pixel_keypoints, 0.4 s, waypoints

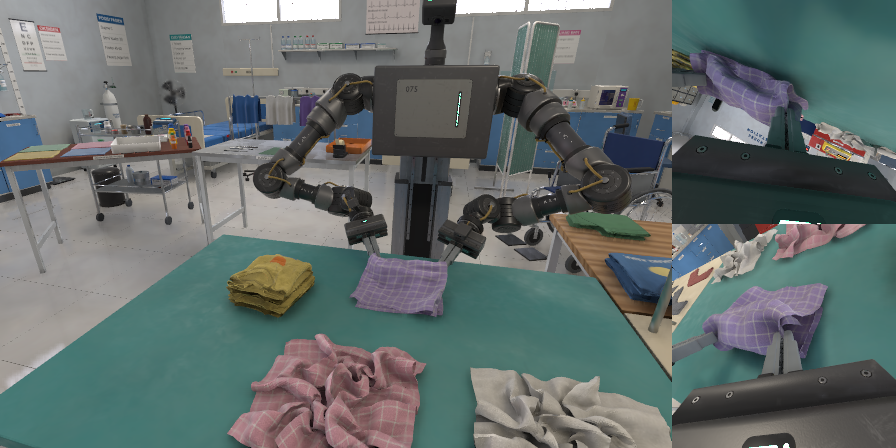R 104 88 980, 21 76 -62, -97 26 -2, 2. L 267 104 937, -62 68 -40, 77 43 -47, 2. Base. Camera 1277, 0 -93 -37

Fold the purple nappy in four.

R527497500544547501533551501 L628512500611566497598556504 B500500500
